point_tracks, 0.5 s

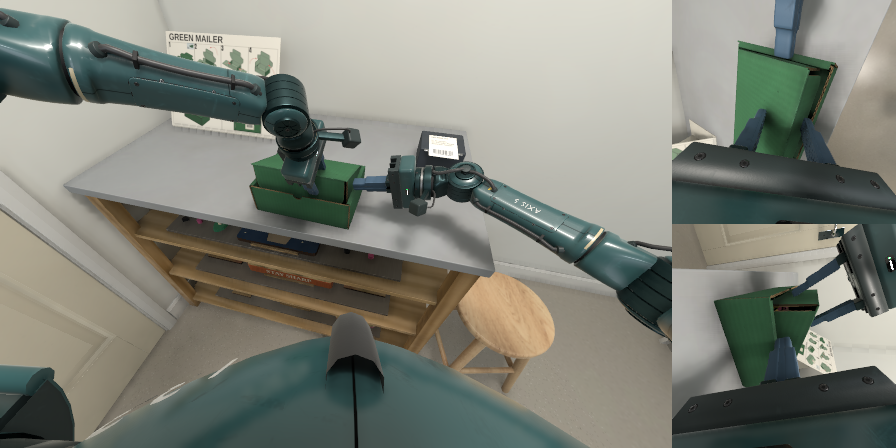R 52 -89 554, -92 -4 38, -28 -60 -75, 0. L -41 -99 531, 13 27 95, -25 94 -23, 49. Base. Head 3 47. Camera 435, 0 -68 -73
0: (414.4, 182.2, 0.509)
1: (359.1, 186.4, 0.562)
2: (357.2, 179.9, 0.547)
10: (301.0, 144.4, 0.417)
11: (311.2, 191.3, 0.523)
12: (320.0, 162.3, 0.539)
base: (0.000, 0.000, 0.000)
head: (0.053, 0.821)

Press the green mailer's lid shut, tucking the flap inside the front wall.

0: (414.0, 183.3, 0.511)
1: (359.0, 187.8, 0.564)
2: (357.1, 181.4, 0.549)
10: (311.7, 123.8, 0.444)
11: (307.2, 191.7, 0.498)
12: (321.1, 169.4, 0.558)
